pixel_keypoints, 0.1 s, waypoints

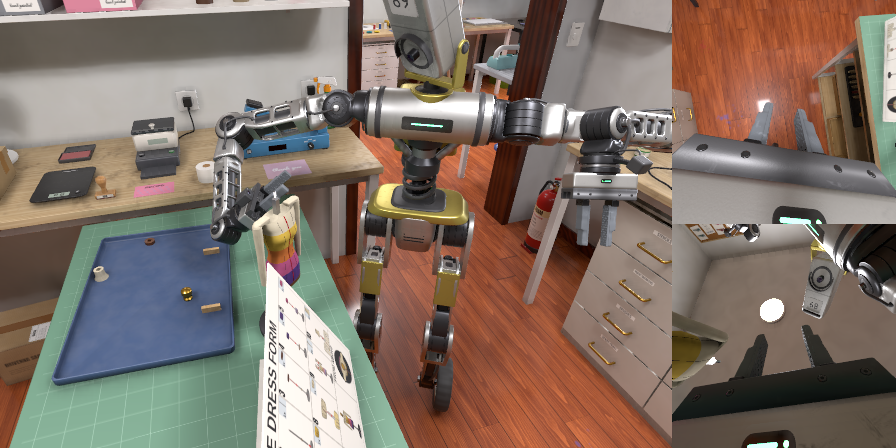R -119 -92 966, 73 -53 -43, 1 -62 78, 49. L 478 28 789, -3 100 8, -100 -3 6, 31. Base. Camera 751, 0 -83 -56

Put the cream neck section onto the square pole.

R396472495434453506440431509 L759424501741520500769522500 B500500500
